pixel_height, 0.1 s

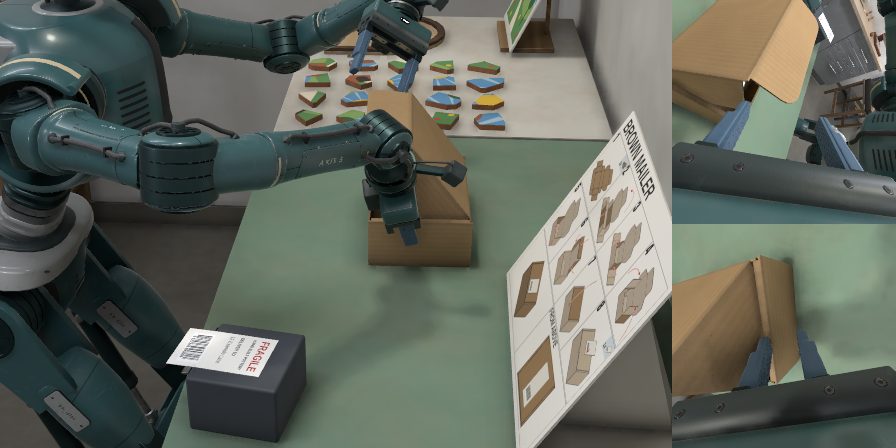R 97 735 1367, 21 86 47, 7 47 -88, 31. L 63 612 1633, -29 57 -77, -82 -56 -10, 78. Base. Camera 814, 0 47 88, 100 1 0

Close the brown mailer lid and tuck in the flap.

R408227076499500500499 L382075217529515482499 B500500500
